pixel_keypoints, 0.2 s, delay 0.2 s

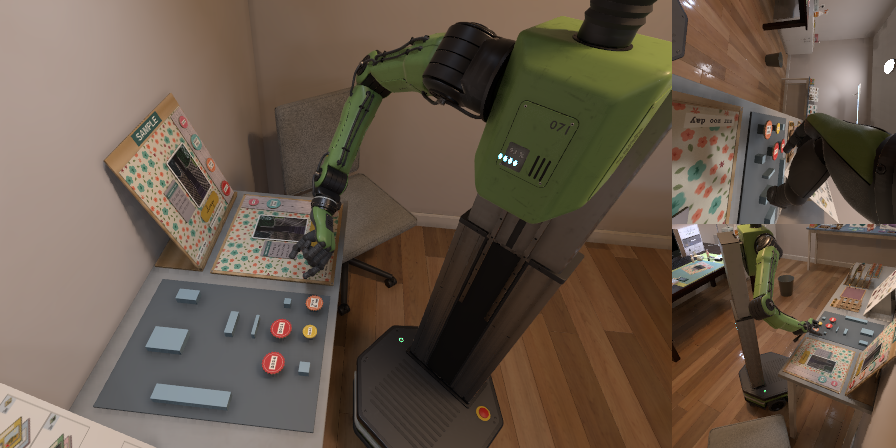R -86 96 879, -70 71 8, 53 58 -62, 36, tips 15 12 124, 15 82 125, 6 44 74, -10 40 66. Base. Camera 761, 4 -72 -69

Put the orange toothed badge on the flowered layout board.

R498505500460548498468567503t500500500i500501500m500500500r500500500 B500500512
